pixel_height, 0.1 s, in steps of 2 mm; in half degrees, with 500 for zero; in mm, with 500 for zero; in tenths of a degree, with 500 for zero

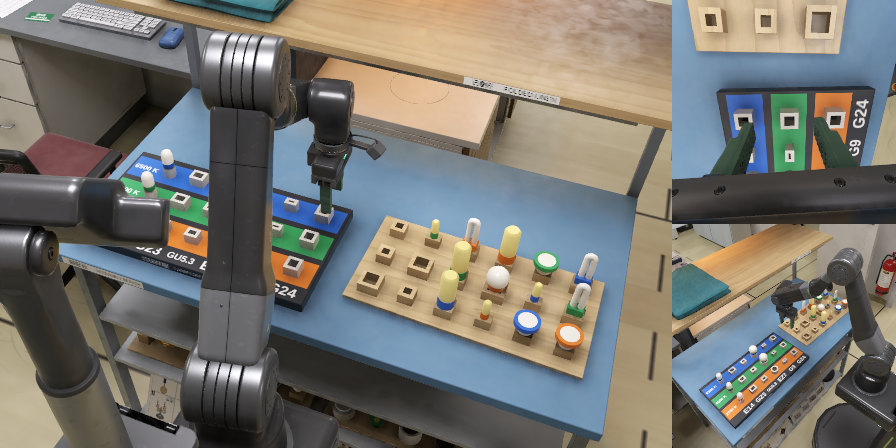R 0 968 1040, -1 100 0, -30 0 -95, 59. Base. Camera 1997, 1 71 70, 100 -1 0

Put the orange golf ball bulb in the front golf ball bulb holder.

R362202514500472499500 B500500500
